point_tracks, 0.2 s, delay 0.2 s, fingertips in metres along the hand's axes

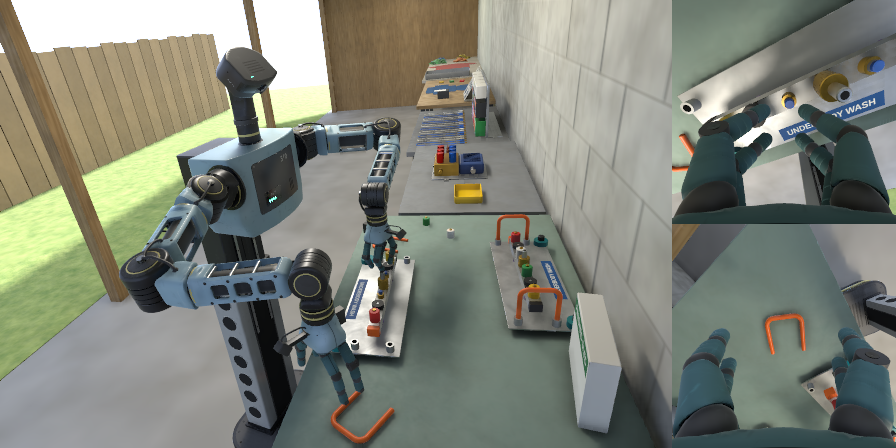R -14 280 795, 13 89 43, -63 -26 73, 112, tips 18 -65 131, 19 65 131, -19 65 131, -19 -65 131. L 134 115 1265, 12 90 43, -63 40 -67, 28, tips 19 22 131, 19 -22 131, -19 -21 131, -19 21 131. Base. Camera 1607, -12 -90 -43
0: (318.5, 320.8, 0.743)
1: (350.7, 390.6, 0.747)
2: (307.5, 354.2, 0.843)
3 thumb: (0.018, -0.065, 0.131)
4 index: (0.019, 0.065, 0.131)
5 middle: (-0.019, 0.065, 0.131)
6 ring: (-0.019, -0.065, 0.131)
10: (376.6, 225.6, 1.214)
11: (375.2, 265.1, 1.249)
12: (384.1, 257.7, 1.281)
13 thumb: (0.019, 0.022, 0.131)
14 index: (0.019, -0.022, 0.131)
15 middle: (-0.019, -0.021, 0.131)
16 ring: (-0.019, 0.021, 0.131)
base: (0.000, 0.000, 0.000)

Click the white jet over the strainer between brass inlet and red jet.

0: (318.5, 320.3, 0.744)
1: (350.7, 390.0, 0.747)
2: (307.5, 353.8, 0.844)
3 thumb: (0.019, -0.064, 0.131)
4 index: (0.019, 0.064, 0.131)
10: (402.1, 205.6, 1.286)
11: (397.6, 243.9, 1.319)
12: (404.9, 236.3, 1.361)
13 thumb: (0.019, 0.026, 0.131)
14 index: (0.019, -0.026, 0.131)
15 middle: (-0.019, -0.026, 0.131)
16 ring: (-0.019, 0.026, 0.132)
